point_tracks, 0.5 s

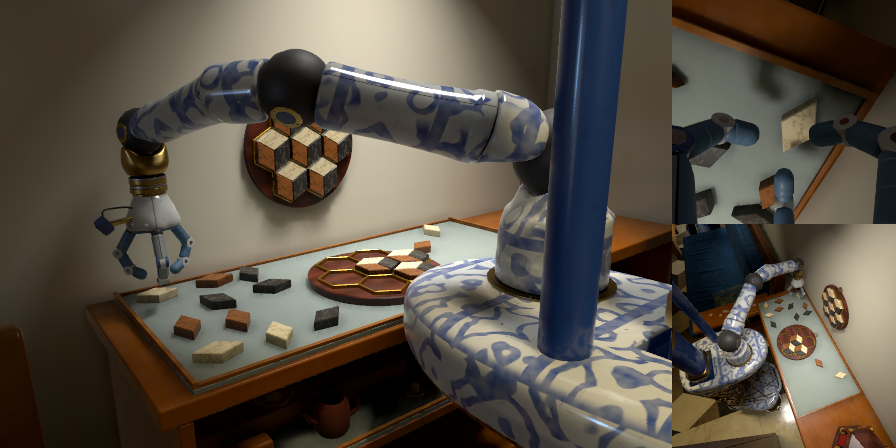R -302 93 952, 4 97 25, -42 -21 88, 47, tips 0 -31 133, 27 16 133, -27 16 133. Base. Camera 374, -3 -97 -25
0: (150.7, 209.4, 0.922)
1: (162.3, 283.3, 0.922)
2: (156.9, 271.8, 0.981)
3: (0.000, -0.031, 0.133)
4: (0.027, 0.016, 0.133)
5: (-0.027, 0.016, 0.133)
base: (0.000, 0.000, 0.000)

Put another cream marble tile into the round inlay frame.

0: (146.3, 213.5, 0.925)
1: (157.3, 287.3, 0.925)
2: (151.4, 275.7, 0.983)
4: (0.026, 0.016, 0.132)
